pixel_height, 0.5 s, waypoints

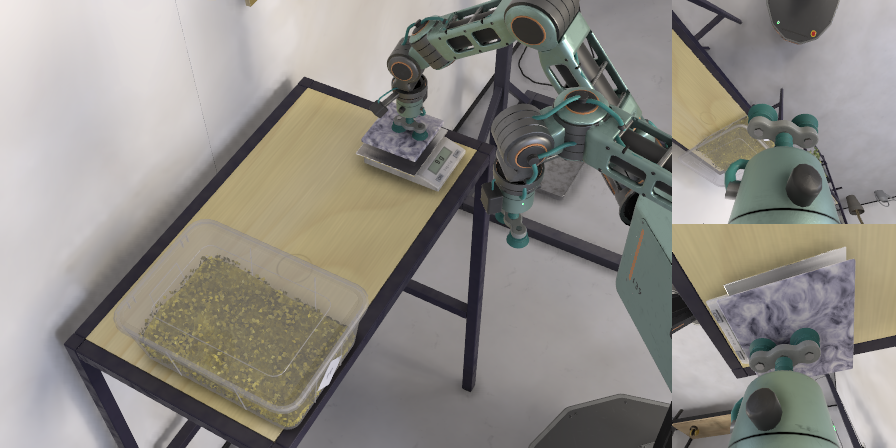R 55 1382 1387, -1 100 0, -85 -1 53, 0. L 186 1108 900, 0 100 0, 23 0 -97, 40. Camera 1459, -5 77 64, 100 7 0

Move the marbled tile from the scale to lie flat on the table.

R408130076 L510227350
